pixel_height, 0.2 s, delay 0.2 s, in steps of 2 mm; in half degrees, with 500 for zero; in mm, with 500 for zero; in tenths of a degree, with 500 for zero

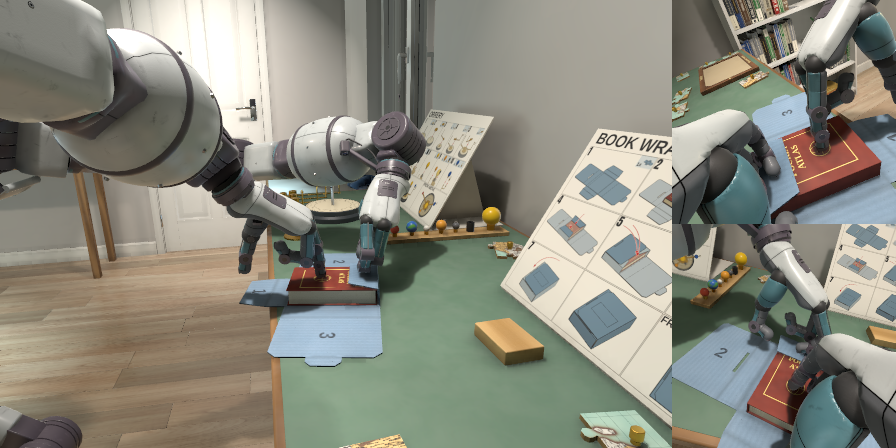R -99 291 739, -10 95 31, 99 10 2, 75, tips 21 -7 153, 21 122 155, 9 55 93. L 37 311 784, -25 97 1, 3 0 100, 27, tips 24 -25 133, 25 -91 134, 8 -54 93. Base. Camera 1145, -1 28 96, 100 3 0

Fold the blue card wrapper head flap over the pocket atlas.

R282272420500499507497t500501501i500493502m500500500 L362270411500500500501t500500500i499500501m500500500 B500500500
